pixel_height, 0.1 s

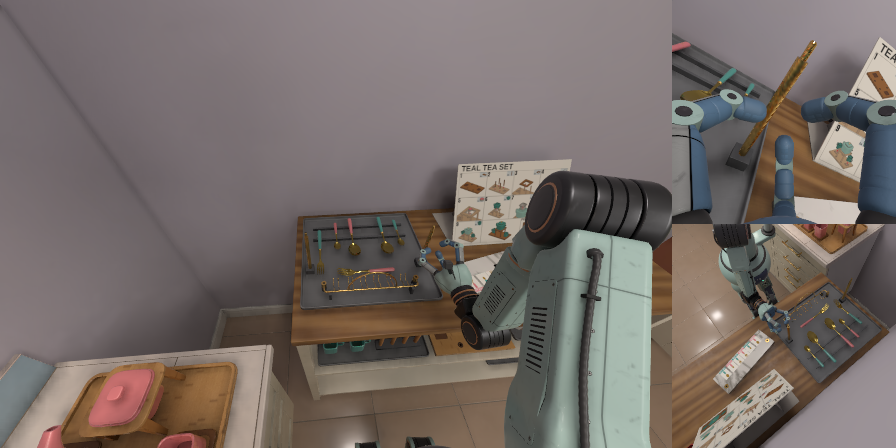R 303 545 467, -15 0 99, 99 -1 15, 34, tips 0 -25 132, 22 12 132, -21 12 132. Base. Head -3 44. Camera 673, 0 69 72, 100 0 0

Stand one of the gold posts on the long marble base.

R430244121500500500495t500503499i496498498m504497498
